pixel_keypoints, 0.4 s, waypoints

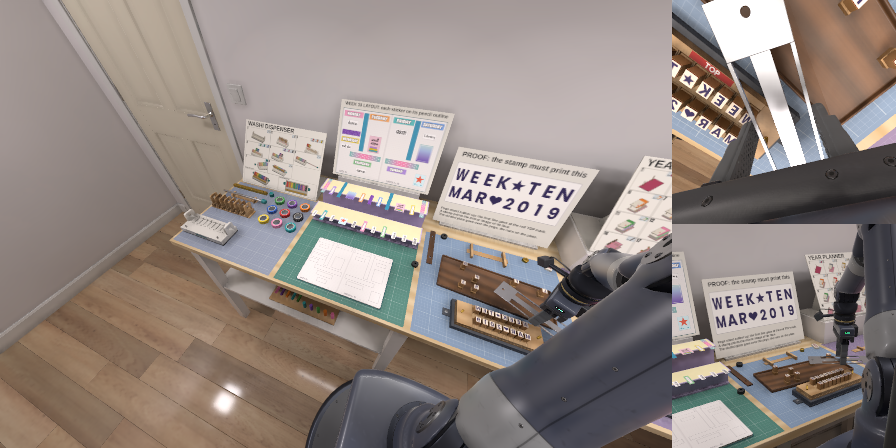R 560 245 613, 1 69 73, 81 -43 40, 57. Base. Camera 686, 0 -69 -72

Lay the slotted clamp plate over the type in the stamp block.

R700609490672656482671622501 B500500500
